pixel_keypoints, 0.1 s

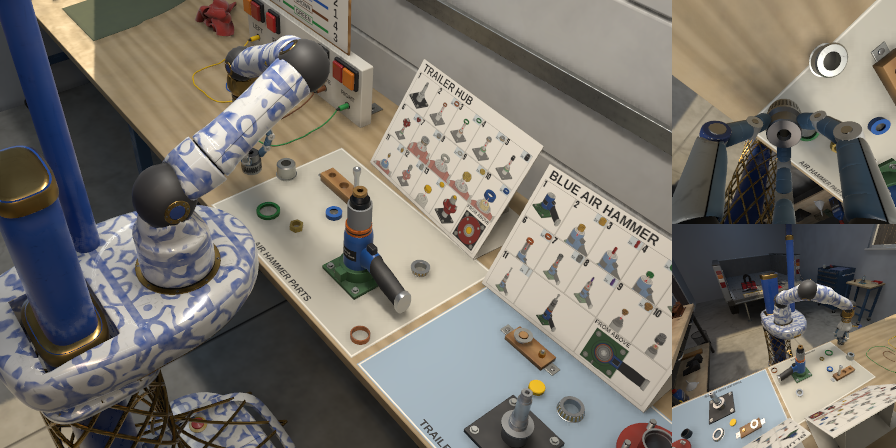R -206 -169 1820, -1 72 69, 79 43 -44, 33, tips 0 -25 146, 22 12 146, -21 12 146. Base. Camera 1231, 0 -73 -68

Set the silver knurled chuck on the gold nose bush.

R417321474415380473427389476t500520490i475485485m523487486 B500500500
